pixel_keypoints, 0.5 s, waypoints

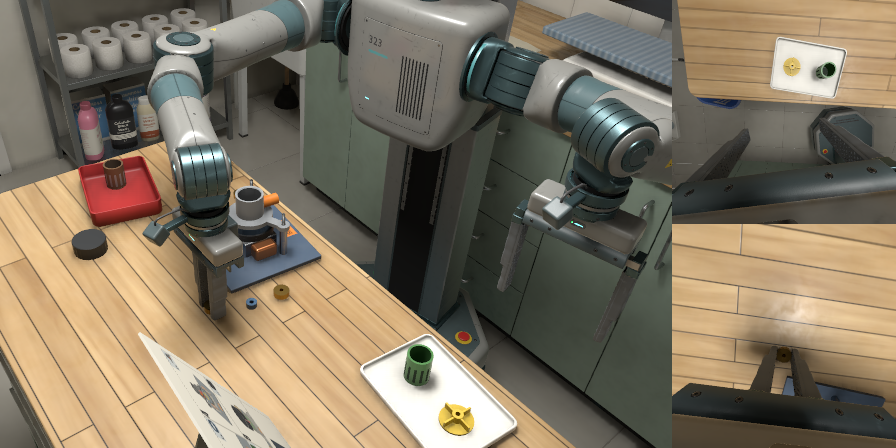R -200 130 1054, -6 78 62, -63 -51 59, 25. L 291 108 876, -6 78 62, -78 -43 47, 128. Camera 777, 5 -79 -62

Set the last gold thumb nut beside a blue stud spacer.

R372535500386635496367604504 L739516500
